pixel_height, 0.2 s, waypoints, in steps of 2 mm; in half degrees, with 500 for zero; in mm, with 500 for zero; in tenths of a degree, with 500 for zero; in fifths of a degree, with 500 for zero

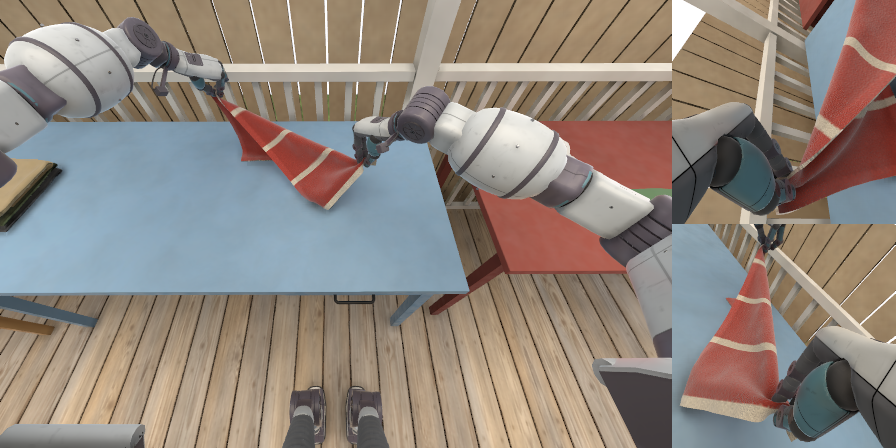R 82 530 557, -5 100 7, -57 -9 81, 0, tips 19 45 153, 30 64 155, 5 64 155. L -396 477 819, -15 86 48, -91 7 -40, 0, tips 21 -47 153, 30 -62 155, 6 -61 154. Base. Head 0 58. Camera 1503, 0 85 53, 100 0 0

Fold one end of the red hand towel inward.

R363158487t507537483i498475488m502486493 L216090513500500500500t506464483i499526487m500511494 B512495500 E500500
